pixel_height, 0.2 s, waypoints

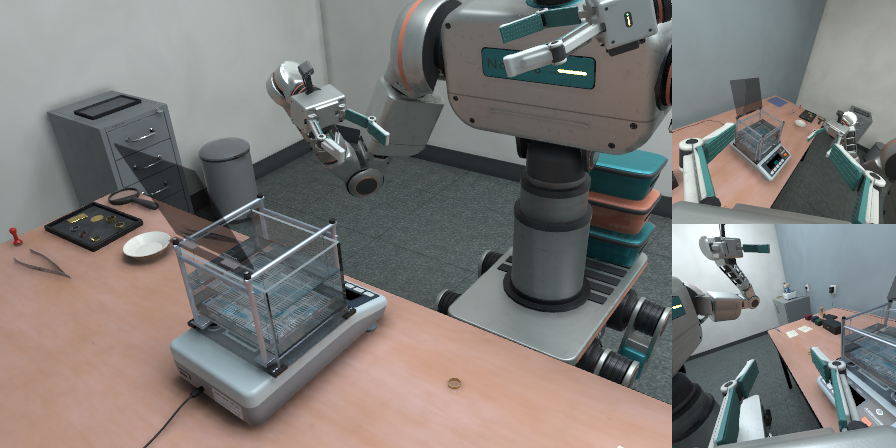R 2 442 1064, 54 25 -81, -83 2 -55, 89. L 204 229 833, -94 29 19, 19 -1 98, 144. Camera 714, -5 50 87, 99 10 0

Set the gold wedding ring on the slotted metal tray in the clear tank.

R372172239518501505489 L502049486500500500500
